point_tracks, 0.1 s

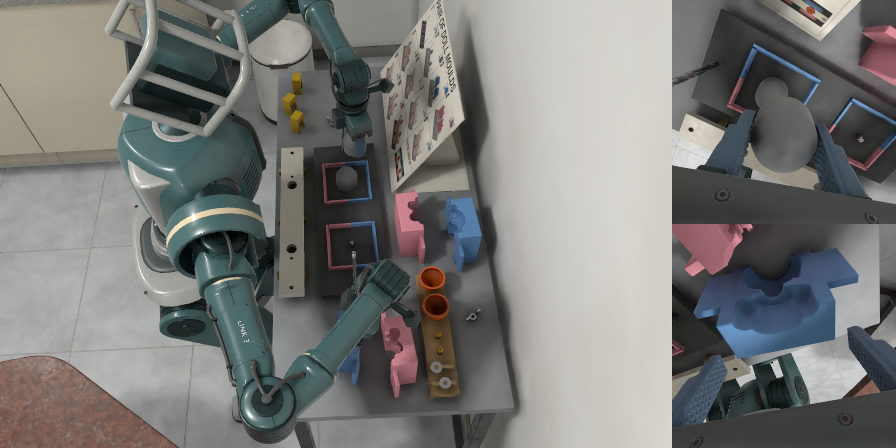R 25 196 1347, -32 47 82, -15 83 -54, 110. L 43 -186 1541, 5 54 84, 32 79 -53, 51. Base. Camera 1378, -5 -55 -84
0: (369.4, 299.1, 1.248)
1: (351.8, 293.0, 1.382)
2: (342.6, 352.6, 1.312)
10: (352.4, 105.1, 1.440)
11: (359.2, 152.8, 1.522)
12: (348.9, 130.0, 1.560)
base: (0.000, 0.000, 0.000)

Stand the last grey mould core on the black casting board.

0: (369.5, 299.3, 1.248)
1: (351.9, 293.1, 1.382)
2: (342.7, 352.7, 1.312)
10: (350.8, 135.4, 1.436)
11: (357.4, 180.1, 1.521)
12: (348.3, 160.0, 1.553)
